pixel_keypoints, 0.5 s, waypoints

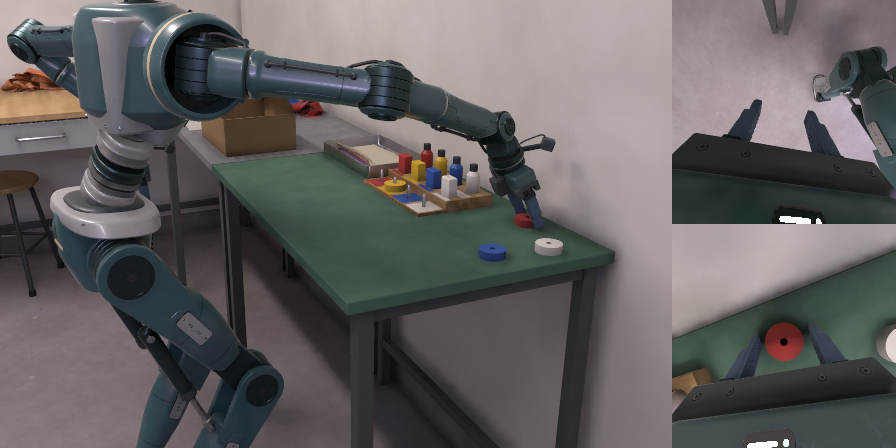R 395 -16 1523, 42 81 41, 25 33 -91, 66. L -492 -53 1935, 10 93 35, 26 32 -91, 60. Base. Camera 1305, -1 -94 -34

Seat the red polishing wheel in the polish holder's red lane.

R672413500682478498700497502 B500500500
